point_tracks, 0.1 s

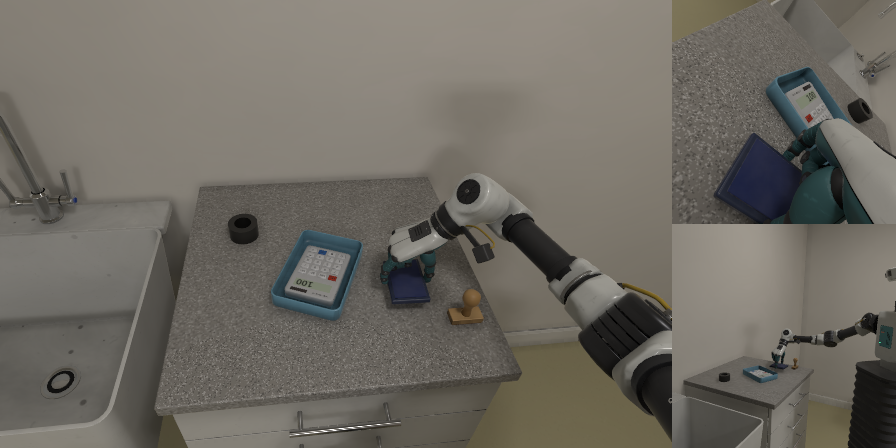R 135 107 852, -4 70 71, -100 3 -8, 49, tips 15 1 125, 15 85 126, 6 44 64, -9 41 57, -21 40 52. Camera 675, 3 -75 -66
0: (413.2, 235.8, 0.766)
1: (420.2, 276.2, 0.855)
2: (386.1, 277.8, 0.849)
3: (0.015, 0.001, 0.125)
4: (0.015, 0.085, 0.126)
5: (0.006, 0.044, 0.064)
6: (-0.009, 0.041, 0.057)
7: (-0.021, 0.040, 0.052)

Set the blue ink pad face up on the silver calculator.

0: (389.4, 222.2, 0.757)
1: (396.1, 266.1, 0.841)
2: (368.5, 265.2, 0.841)
3: (0.015, 0.020, 0.126)
4: (0.016, 0.065, 0.124)
5: (0.006, 0.045, 0.062)
6: (-0.010, 0.041, 0.057)
7: (-0.021, 0.041, 0.051)
